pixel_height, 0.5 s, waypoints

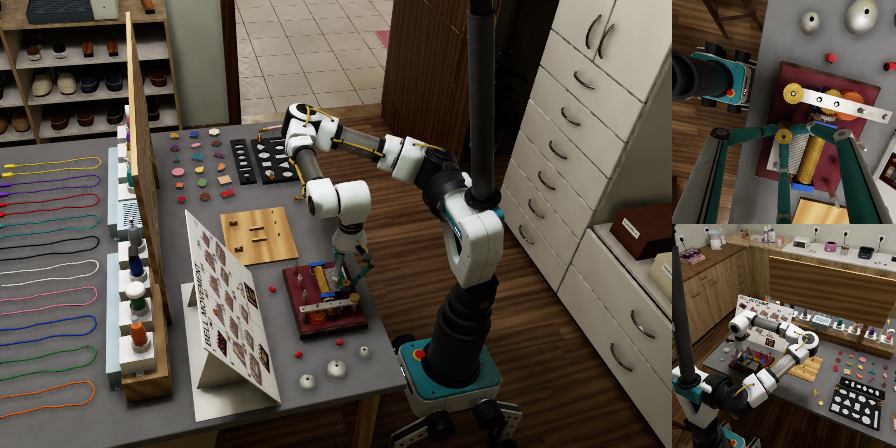R 92 1160 1055, 1 100 1, -100 1 1, 19, tips 0 -16 199, 13 8 199, -14 8 199. Base. Camera 1228, 4 67 74, 100 -6 0

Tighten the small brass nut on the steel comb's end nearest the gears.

R345282069501636500485t500514496i484491494m517489493 B500500500
